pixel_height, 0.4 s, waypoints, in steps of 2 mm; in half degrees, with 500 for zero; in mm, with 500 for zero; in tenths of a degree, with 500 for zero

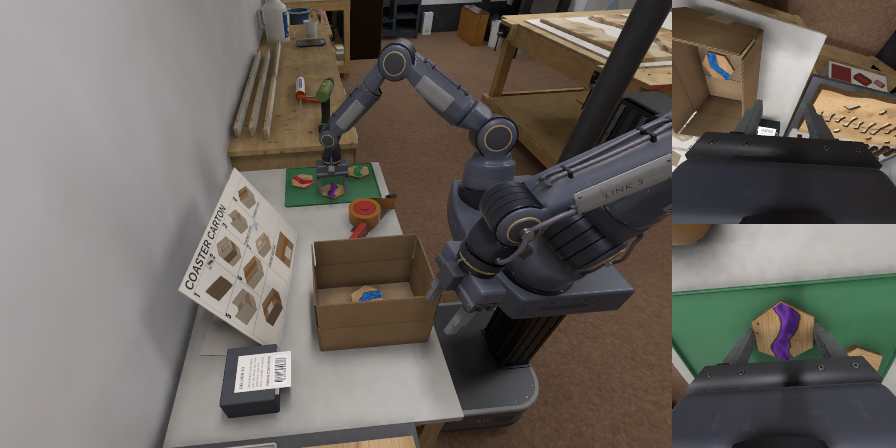R -33 751 1010, 0 100 0, -100 0 -10, 82. L 175 517 329, -25 97 -6, 24 0 -97, 60. Base. Camera 1591, -2 68 74, 100 3 0

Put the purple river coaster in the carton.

R332177452500500500488 L442310537500500500500 B500500500
